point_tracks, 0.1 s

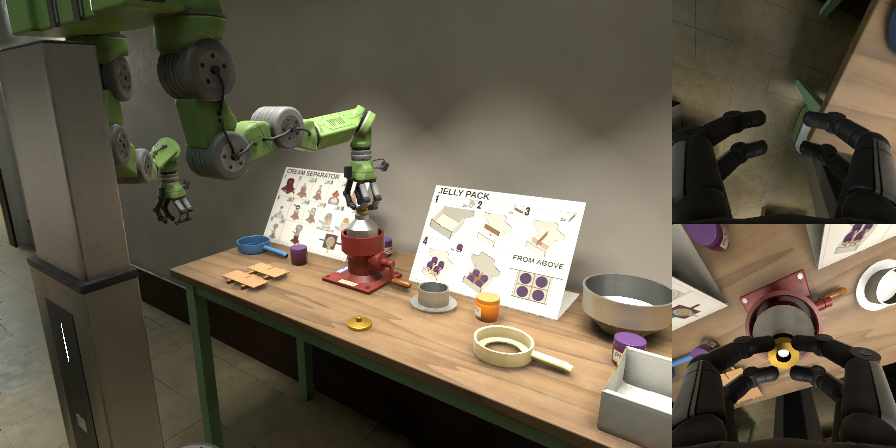R 75 -38 1399, 3 96 27, 48 22 -85, 15, tips 18 -16 130, 18 15 130, -18 13 129, -18 -14 129. L -566 -3 1698, 3 96 27, 90 8 -42, 36, tips 19 26 131, 18 -26 131, -18 -26 131, -18 26 131. Base. Camera 1344, -3 -96 -27
0: (360.1, 168.8, 1.367)
1: (357.8, 208.7, 1.414)
2: (364.1, 211.1, 1.384)
3: (0.018, -0.016, 0.130)
4: (0.018, 0.015, 0.130)
5: (-0.018, 0.013, 0.129)
6: (-0.018, -0.014, 0.129)
10: (169.9, 188.7, 1.666)
11: (180.4, 222.9, 1.686)
12: (168.2, 221.6, 1.710)
13: (0.019, 0.026, 0.131)
14: (0.018, -0.026, 0.131)
15: (-0.018, -0.026, 0.131)
16: (-0.018, 0.026, 0.131)
base: (0.000, 0.000, 0.000)

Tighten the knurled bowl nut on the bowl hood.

0: (360.3, 168.7, 1.367)
1: (359.9, 209.0, 1.409)
2: (362.3, 210.5, 1.390)
3: (0.018, -0.011, 0.127)
4: (0.018, 0.006, 0.126)
5: (-0.018, 0.008, 0.126)
6: (-0.018, -0.007, 0.126)
10: (169.8, 188.7, 1.666)
11: (180.3, 222.9, 1.686)
12: (168.2, 221.6, 1.710)
13: (0.019, 0.026, 0.130)
